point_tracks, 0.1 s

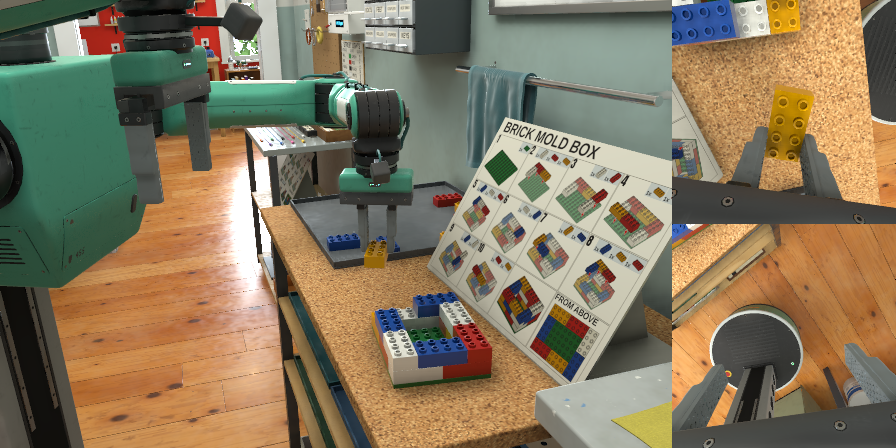R -160 -51 602, 5 94 33, -18 34 -92, 110. L 68 32 961, 4 94 34, -98 -2 18, 30. Base. Camera 451, -5 -94 -33
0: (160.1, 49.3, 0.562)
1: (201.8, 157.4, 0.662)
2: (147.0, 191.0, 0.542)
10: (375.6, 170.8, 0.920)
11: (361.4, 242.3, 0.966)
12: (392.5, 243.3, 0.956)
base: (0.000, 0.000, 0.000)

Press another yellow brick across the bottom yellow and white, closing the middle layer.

0: (160.0, 49.3, 0.562)
1: (201.8, 157.4, 0.662)
2: (146.9, 191.0, 0.542)
10: (378.9, 172.5, 0.905)
11: (374.2, 245.2, 0.948)
12: (386.3, 246.3, 0.941)
